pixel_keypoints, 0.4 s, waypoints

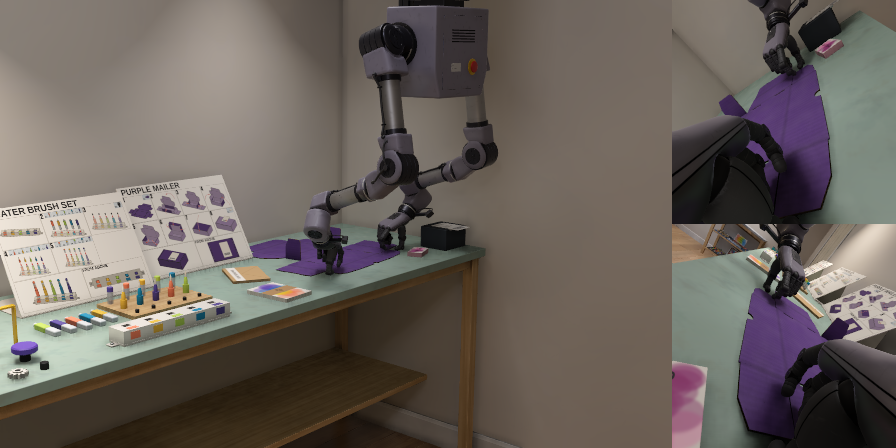R 183 93 3083, -15 98 8, -80 -7 -59, 25, tips 16 18 108, 23 74 110, 5 43 74, -11 40 66, -27 38 60. L -7 145 2813, 4 93 37, -25 37 -90, 26, tips 16 -18 109, 23 -75 110, 5 -44 75, -11 -40 66, -27 -38 60. Base. Camera 693, 0 -98 -19

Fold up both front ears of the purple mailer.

R557488499557541500545539498t500500500i500500500m500500500r500500500l500500500 L496515502497572504500564501t499500500i500500500m500500500r500501500l500500500 B500500500
